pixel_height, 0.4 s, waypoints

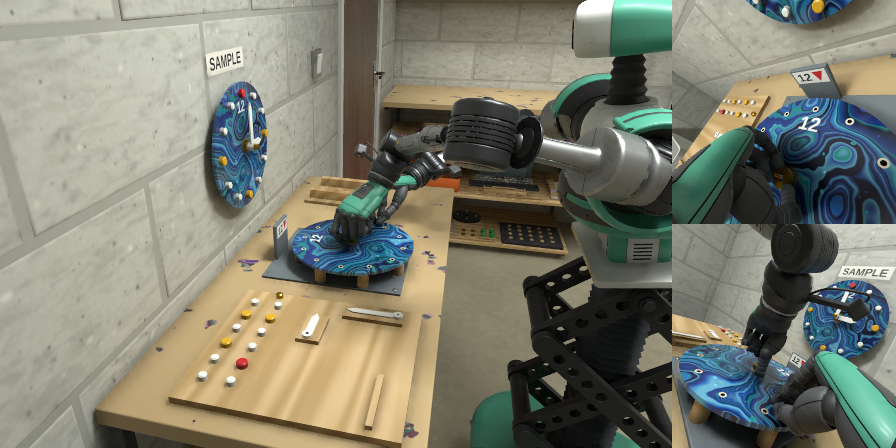R 100 470 1044, -38 76 -52, -73 -59 -33, 0, tips 15 42 124, 22 49 125, 4 49 125, -13 50 122, -29 90 109. L 37 484 954, 0 100 0, 80 0 60, 11, tips 18 -28 106, 18 -65 108, 6 -44 68, -10 -40 60, -21 -39 55. Base. Camera 528, 0 42 91, 100 0 0

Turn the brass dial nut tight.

R378220052500500499500t501505498i499494498m500498499r500499500l501500500 L351242044500602500489t500492496i501509496m500500495r500499497l500499498 B500500500
